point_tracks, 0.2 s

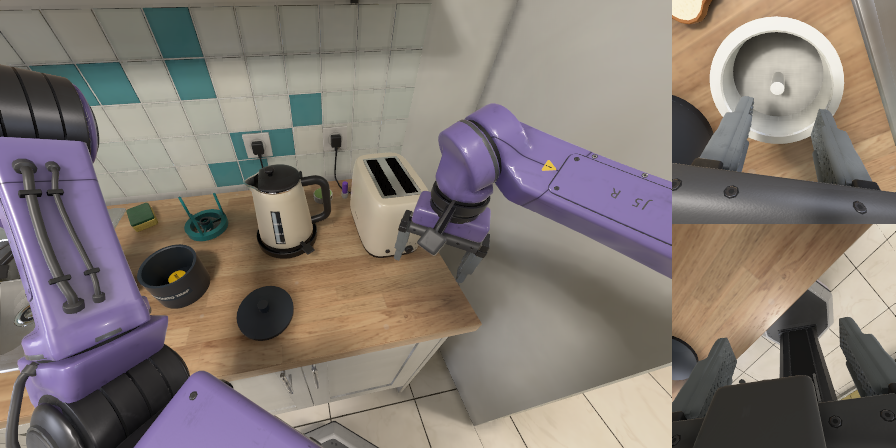R 161 64 427, 0 70 71, 90 31 -31, 94. L -562 116 578, 0 70 71, -88 -34 33, 52. Base. Camera 1482, 0 -70 -71
0: (452.2, 207.7, 0.342)
1: (396.4, 248.6, 0.444)
2: (463.9, 272.3, 0.409)
10: (51.5, 238.9, 0.493)
11: (84.9, 266.6, 0.590)
12: (102.3, 279.1, 0.566)
base: (0.000, 0.000, 0.000)

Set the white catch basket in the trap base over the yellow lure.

0: (452.0, 207.5, 0.342)
1: (396.3, 248.4, 0.445)
2: (463.7, 272.0, 0.410)
10: (50.7, 242.6, 0.491)
11: (84.3, 270.0, 0.588)
12: (101.7, 282.7, 0.564)
